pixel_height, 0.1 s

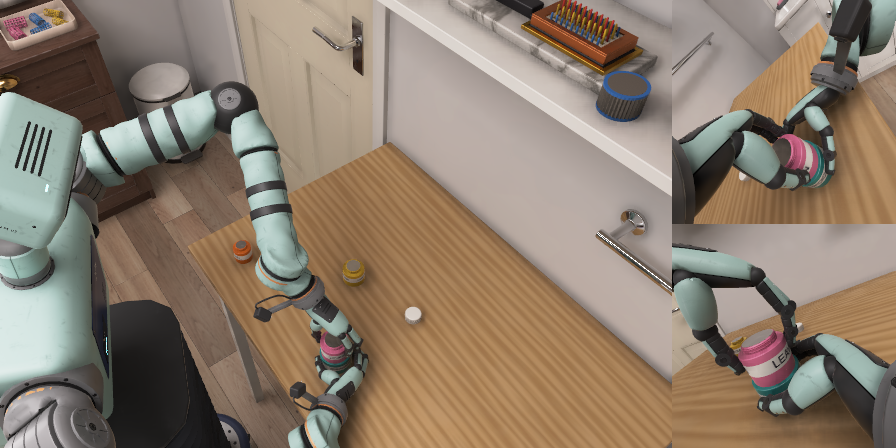R -46 1042 570, -33 37 87, 94 0 35, 52, tips 14 8 105, 19 72 105, 5 73 105. L -47 996 568, 0 100 1, -88 0 47, 46, tips 15 -10 105, 17 -69 105, 2 -69 105. Base. Camera 1062, -3 76 65, 100 4 0

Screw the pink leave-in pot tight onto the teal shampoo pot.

R335355017500500500485t499531493i498478497m500489499 L334343065499511500485t494486498i501509499m502506499 B500500500
